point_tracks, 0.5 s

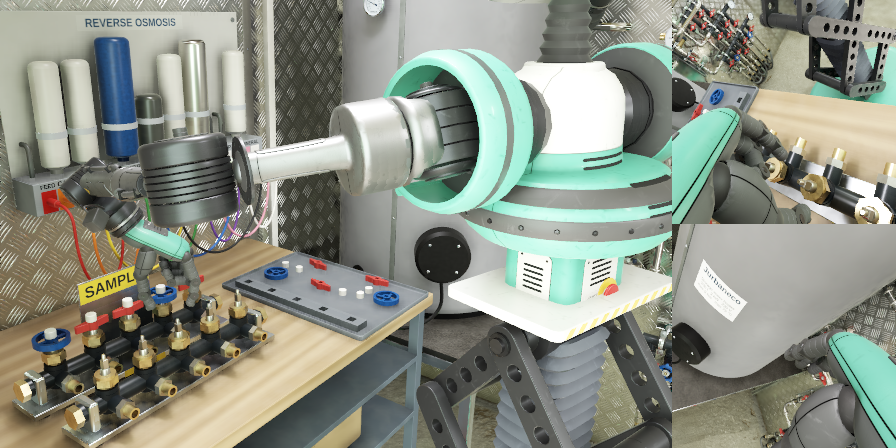R 447 -302 1241, -1 95 31, -13 -31 94, 96, tips 15 -12 123, 21 106 124, 4 106 125, -13 107 122, -28 104 102. L -265 122 1002, -1 95 32, -97 6 -22, 29, tips 15 -16 124, 15 -77 126, 7 -44 74, -10 -40 66, -22 -39 59. Base. Camera 597, 1 -95 -32
0: (568.1, 6.9, 1.204)
1: (574.9, 73.4, 1.187)
2: (547.6, 68.7, 1.296)
3: (0.015, -0.012, 0.123)
4: (0.021, 0.106, 0.124)
5: (0.004, 0.106, 0.125)
6: (-0.013, 0.107, 0.122)
7: (-0.028, 0.104, 0.102)
10: (163.9, 228.5, 0.964)
11: (153.6, 300.7, 0.997)
12: (185.4, 297.9, 1.008)
13: (0.015, -0.016, 0.124)
14: (0.015, -0.077, 0.126)
15: (0.007, -0.044, 0.074)
16: (-0.010, -0.040, 0.066)
17: (-0.022, -0.039, 0.059)
base: (0.000, 0.000, 0.000)

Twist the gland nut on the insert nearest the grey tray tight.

0: (568.2, 6.8, 1.203)
1: (575.0, 73.4, 1.186)
2: (547.7, 68.6, 1.295)
10: (226.4, 219.3, 1.073)
11: (215.7, 283.8, 1.110)
12: (243.7, 283.1, 1.113)
14: (0.015, -0.078, 0.126)
15: (0.007, -0.044, 0.073)
17: (-0.021, -0.039, 0.059)
